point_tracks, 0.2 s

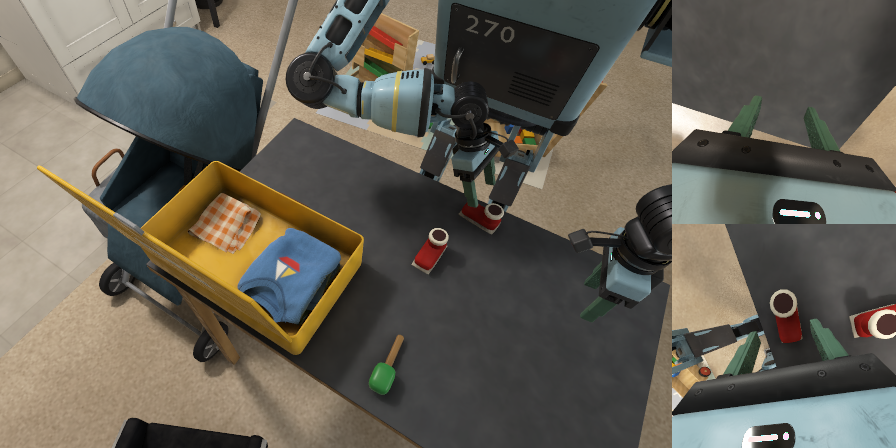R 322 -74 928, 32 74 59, -64 63 -44, 70. L 433 125 710, -5 63 78, 44 -68 58, 60. Base. Camera 806, 0 -57 -82
0: (473.6, 143.3, 0.857)
1: (490.1, 177.4, 0.948)
2: (470.4, 201.8, 0.908)
10: (633.6, 256.6, 0.617)
11: (592.9, 278.7, 0.733)
12: (588.8, 316.1, 0.686)
base: (0.000, 0.000, 0.000)

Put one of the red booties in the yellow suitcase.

0: (474.0, 148.3, 0.862)
1: (490.3, 181.9, 0.953)
2: (470.7, 206.3, 0.913)
10: (633.8, 256.8, 0.616)
11: (592.9, 278.8, 0.733)
12: (588.8, 316.1, 0.686)
